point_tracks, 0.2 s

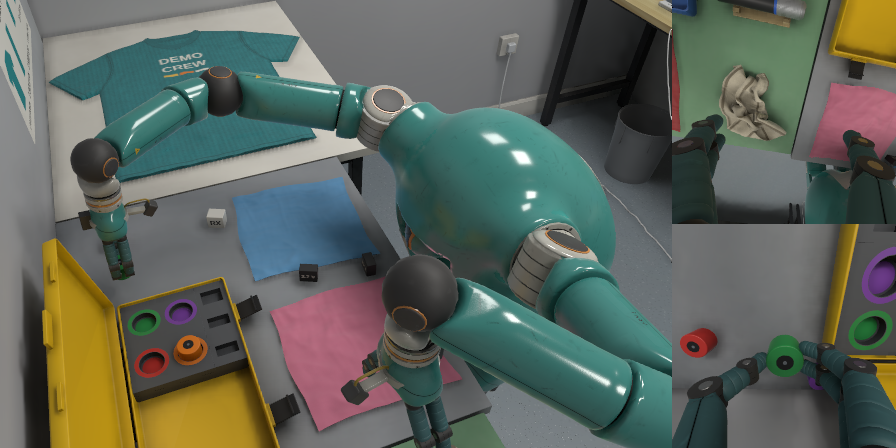R -404 71 1116, -7 74 67, 42 63 -65, 31, tips 0 -25 145, 12 24 146, -12 23 146. L 80 233 731, 0 72 70, -48 -61 63, 126, tips 0 75 145, 12 -74 147, -12 -74 147. Base. Camera 1689, 0 -72 -70
0: (107.0, 213.1, 1.035)
1: (116.2, 252.1, 1.132)
2: (121.3, 270.6, 1.099)
3: (0.000, -0.025, 0.145)
4: (0.012, 0.024, 0.146)
5: (-0.012, 0.023, 0.146)
10: (408.4, 358.8, 0.647)
11: (369.3, 368.0, 0.777)
12: (435.0, 465.4, 0.685)
13: (0.000, 0.075, 0.145)
14: (0.012, -0.074, 0.147)
15: (-0.012, -0.074, 0.147)
base: (0.000, 0.000, 0.000)

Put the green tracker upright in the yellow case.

0: (115.0, 222.3, 1.010)
1: (124.6, 264.0, 1.103)
2: (128.1, 277.8, 1.079)
3: (0.000, -0.010, 0.140)
4: (0.012, 0.012, 0.143)
5: (-0.012, 0.012, 0.143)
10: (408.4, 359.0, 0.647)
11: (369.4, 368.1, 0.777)
12: (435.1, 465.5, 0.685)
